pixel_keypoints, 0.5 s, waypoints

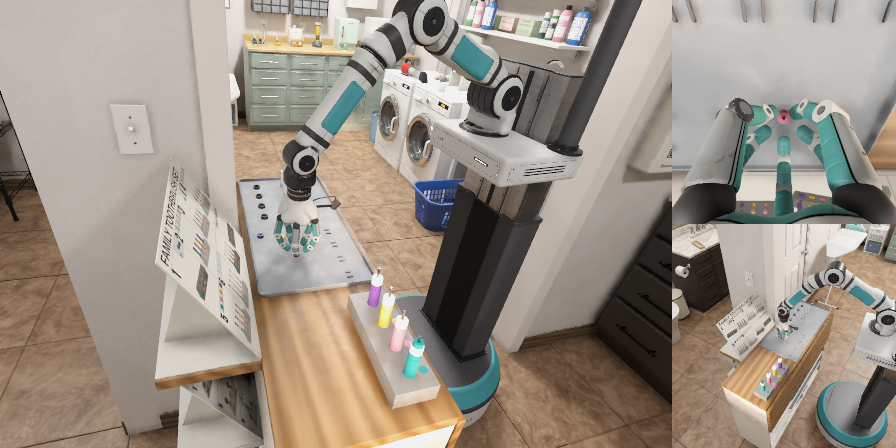R -105 56 1013, -9 84 53, -60 38 -70, 33, tips 0 -25 147, 23 -8 147, 15 20 147, -14 20 147, -24 -8 147. Base. Camera 632, 9 -84 -53

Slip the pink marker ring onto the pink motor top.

R462483512466535508455545514t500500500i501500500m500500500r500500500l500500500 B500500500
